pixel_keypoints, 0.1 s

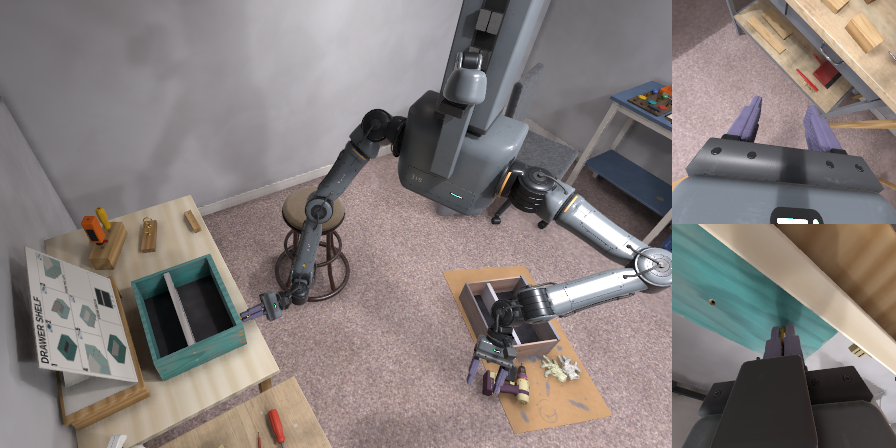R -316 321 1450, -87 32 -37, 30 95 12, 8. L 401 435 1143, -28 95 14, -93 -30 22, 60. Base. Camera 2222, 5 -69 -72

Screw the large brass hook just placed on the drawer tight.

R440616500408633502410640496 L659676500 B500500500
